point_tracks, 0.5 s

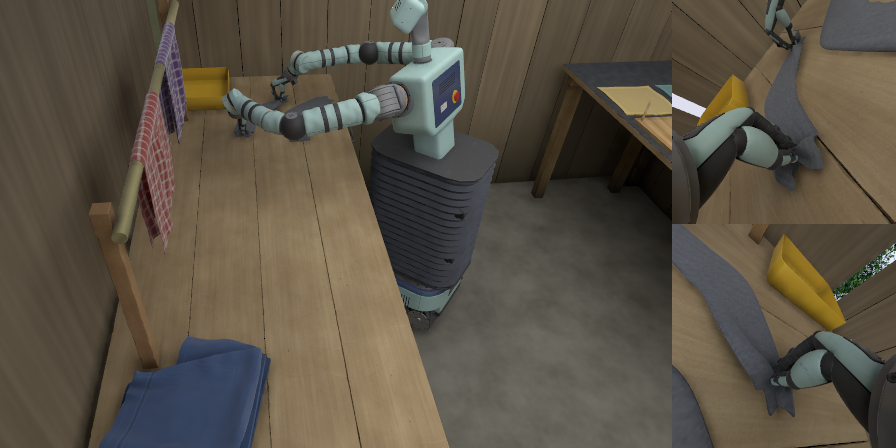R -246 -536 2248, -4 76 65, -96 -22 19, 0, tips 12 32 106, 18 43 106, 3 43 106. L -363 -366 2045, -3 75 66, 13 66 -74, 0, tips 13 -30 105, 18 -41 105, 3 -39 106. Base. Camera 1893, 4 -75 -66
0: (276.7, 71.5, 2.170)
1: (279.9, 98.4, 2.246)
2: (275.5, 97.6, 2.250)
3: (0.012, 0.032, 0.106)
4: (0.018, 0.043, 0.106)
5: (0.003, 0.043, 0.106)
10: (239.2, 101.5, 1.966)
11: (242.0, 130.6, 2.038)
12: (242.0, 127.9, 2.053)
13: (0.013, -0.030, 0.105)
14: (0.018, -0.041, 0.105)
15: (0.003, -0.039, 0.106)
base: (0.000, 0.000, 0.000)

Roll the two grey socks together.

0: (277.2, 68.3, 2.163)
1: (280.3, 95.4, 2.239)
2: (275.9, 94.6, 2.243)
3: (0.018, 0.075, 0.080)
4: (0.015, 0.018, 0.091)
5: (0.005, 0.028, 0.097)
10: (239.4, 98.2, 1.957)
11: (242.2, 127.5, 2.029)
12: (242.2, 124.8, 2.044)
13: (0.019, -0.070, 0.082)
14: (0.014, -0.016, 0.090)
15: (0.005, -0.025, 0.097)
